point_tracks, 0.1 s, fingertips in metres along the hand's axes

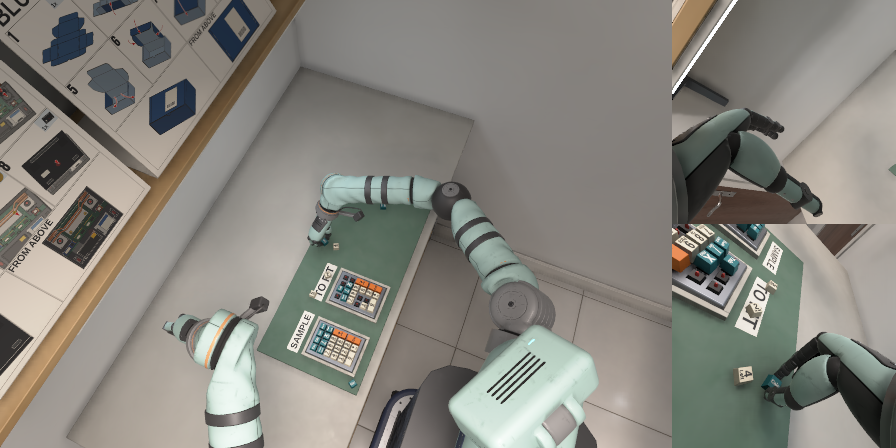R -36 48 1371, 14 36 92, -73 67 -15, 6, tips 12 24 105, 13 49 107, 5 37 62. L -224 195 819, 2 46 89, 92 34 -20, 81, tips 13 10 103, 18 -89 104, 3 -90 105. Base. Camera 2113, -3 -46 -89
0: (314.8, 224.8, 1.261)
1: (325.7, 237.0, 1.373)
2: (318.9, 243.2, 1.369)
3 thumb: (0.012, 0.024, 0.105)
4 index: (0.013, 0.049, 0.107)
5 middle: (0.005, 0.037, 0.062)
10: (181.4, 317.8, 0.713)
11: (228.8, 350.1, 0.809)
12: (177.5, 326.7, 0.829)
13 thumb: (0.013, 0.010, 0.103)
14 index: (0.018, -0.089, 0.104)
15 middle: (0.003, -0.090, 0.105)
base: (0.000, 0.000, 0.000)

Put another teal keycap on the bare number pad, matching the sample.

0: (314.7, 224.8, 1.261)
1: (324.8, 237.7, 1.373)
2: (319.7, 242.5, 1.370)
3 thumb: (0.013, 0.029, 0.104)
4 index: (0.014, 0.045, 0.104)
5 middle: (0.005, 0.037, 0.060)
10: (181.3, 317.8, 0.713)
11: (228.6, 350.0, 0.809)
12: (177.4, 326.7, 0.829)
